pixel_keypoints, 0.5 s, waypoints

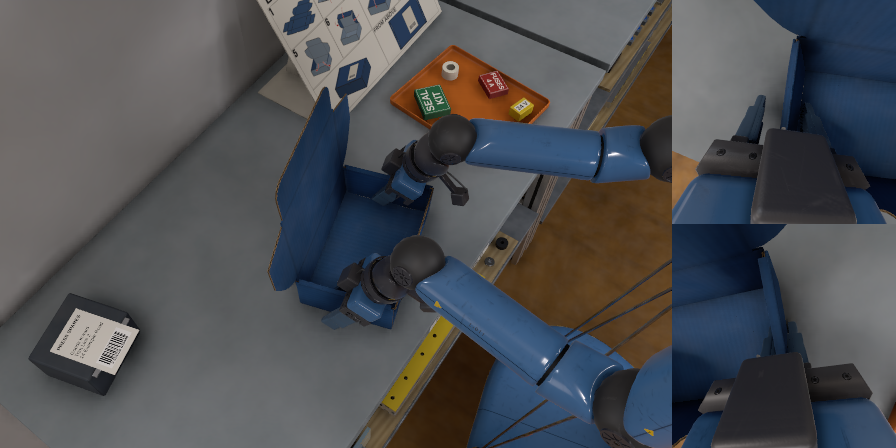R 87 -56 1209, -41 33 85, 33 -81 48, 14. L 4 134 1081, -48 36 80, 35 -76 55, 51. Base. Camera 1818, -4 -53 -85

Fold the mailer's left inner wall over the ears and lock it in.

R581420511545466512549448509 L538596506503616495497639516 B500500500
